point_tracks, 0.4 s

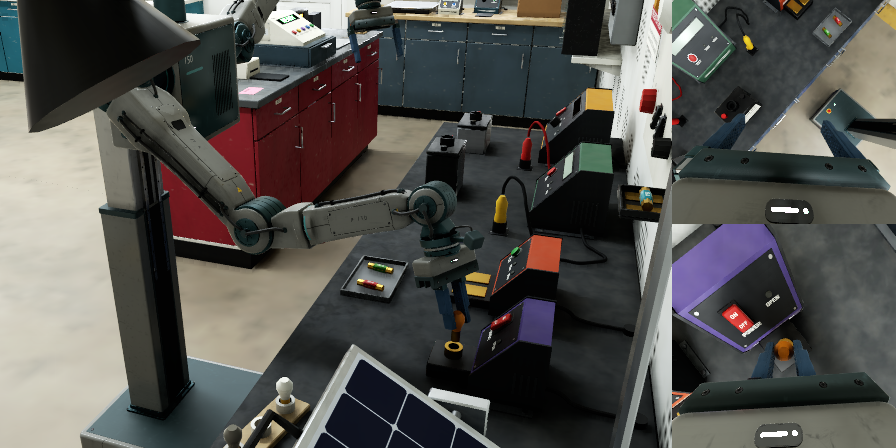R 211 166 1175, 22 97 11, -79 25 -57, 26. L 115 -456 1808, 20 98 3, -95 20 -25, 110. Camera 1611, 0 -91 -42
0: (441.8, 251.9, 1.162)
1: (464.7, 313.8, 1.188)
2: (446.8, 322.4, 1.162)
10: (368.9, 9.7, 1.805)
11: (355.1, 57.2, 1.792)
12: (400.1, 50.4, 1.825)

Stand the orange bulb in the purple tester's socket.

0: (442.0, 255.0, 1.165)
1: (464.2, 316.9, 1.190)
2: (448.0, 324.8, 1.166)
10: (368.5, 9.6, 1.804)
11: (354.8, 57.1, 1.791)
12: (399.8, 50.3, 1.824)
